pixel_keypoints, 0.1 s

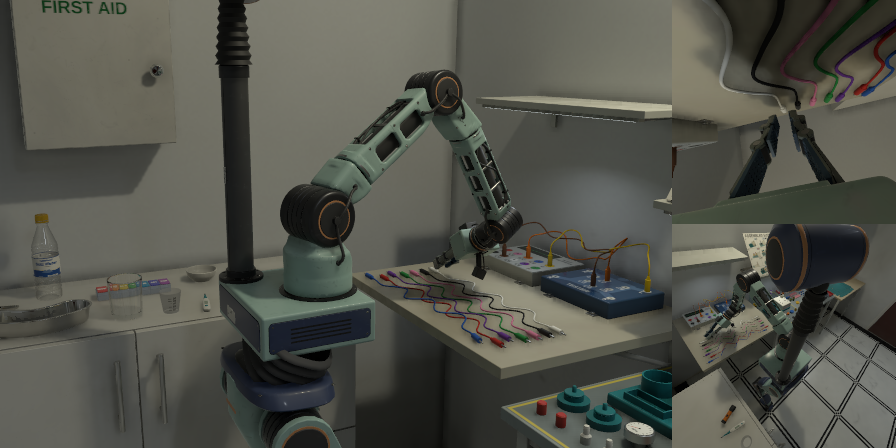R 281 98 1825, -34 35 88, -91 11 -39, 20. Base. Camera 555, 0 -97 -23

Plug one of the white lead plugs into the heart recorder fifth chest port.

R624534512608554511595557511
